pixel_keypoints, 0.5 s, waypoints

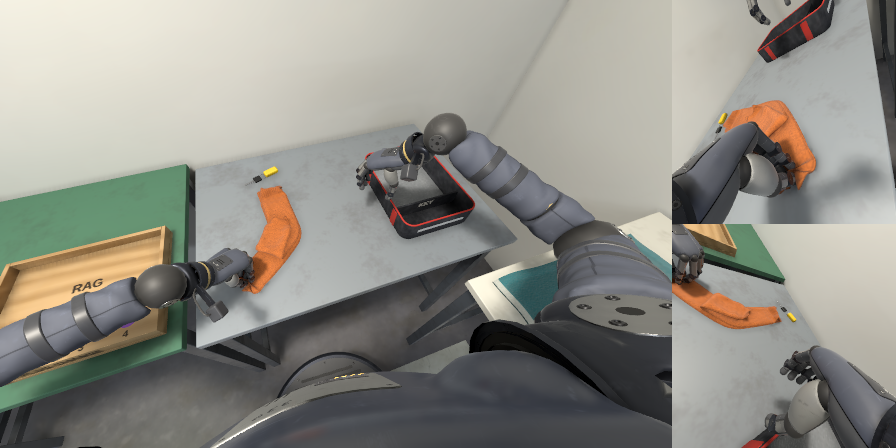R 103 -89 629, 0 58 82, -84 -45 31, 58, tips 15 10 125, 21 83 125, 4 83 126, -13 84 122, -28 86 109. L -226 141 622, 3 53 85, -53 72 -44, 0, tips 14 -34 126, 22 -49 125, 4 -48 126, -12 -47 122, -28 -49 109. Head -15 55. Camera 606, 0 -57 -82

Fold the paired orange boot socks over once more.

R546392502553458499524438503t500500500i500500500m500500500r500500500l500500500 L396525471409569465414559468t503477492i498512495m501506497r500500500l500499500
